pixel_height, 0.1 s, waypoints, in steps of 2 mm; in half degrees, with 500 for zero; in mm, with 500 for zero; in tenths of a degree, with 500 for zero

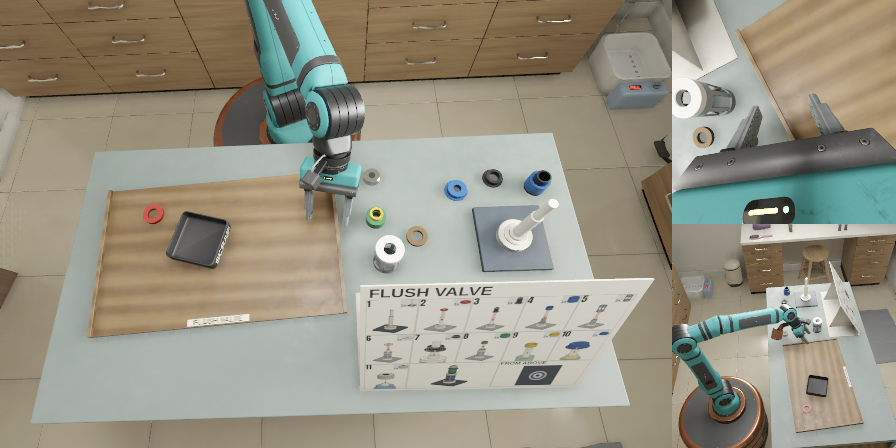R -39 722 301, -10 85 -51, -98 0 19, 66. Base. Camera 1688, -3 93 37, 100 3 0

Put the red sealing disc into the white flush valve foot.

R256209486500522500500 B500500500
